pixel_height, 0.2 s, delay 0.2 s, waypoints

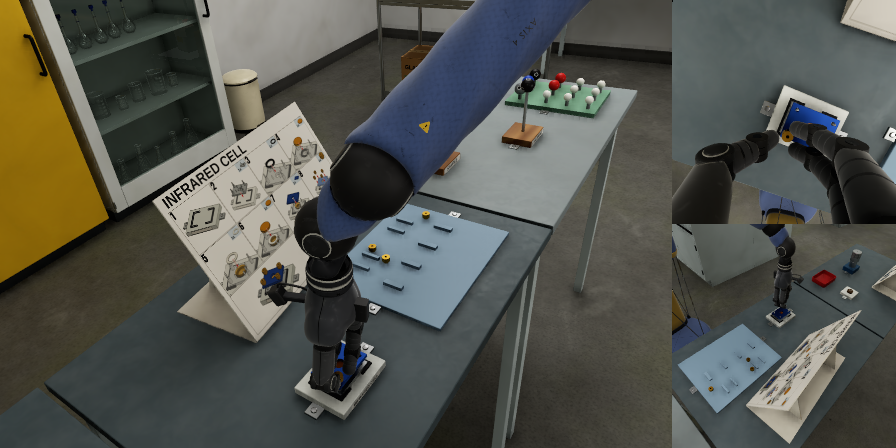R -62 623 522, -6 100 3, 29 -1 96, 12, tips 0 -18 177, 15 16 178, -15 17 178. Camera 684, -6 57 82, 100 10 0

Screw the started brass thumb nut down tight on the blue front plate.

R337372056504425498501t500499500i500502500m500500500
